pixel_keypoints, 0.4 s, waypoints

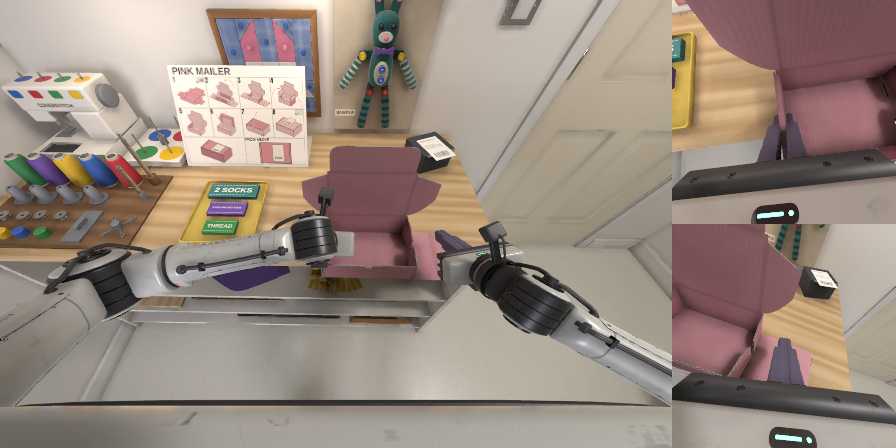R 246 29 569, -5 -30 95, 98 -17 0, 0. L -29 59 614, 1 14 99, 100 2 -2, 9. Base. Head 0 52. Camera 551, 0 -61 -79

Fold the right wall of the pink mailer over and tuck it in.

R692574510641559513648554517 L484530500491534500484533500 B500500500
